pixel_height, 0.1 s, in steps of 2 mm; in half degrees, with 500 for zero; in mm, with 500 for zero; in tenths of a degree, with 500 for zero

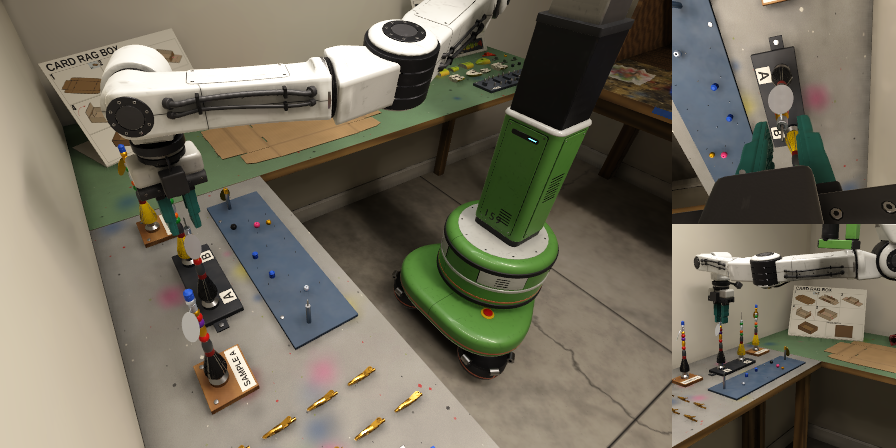R -242 411 484, 0 100 0, -84 0 -54, 25. Base. Camera 1447, 0 65 76, 100 0 0

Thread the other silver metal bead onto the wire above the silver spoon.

R181206532500501500500 B500500500
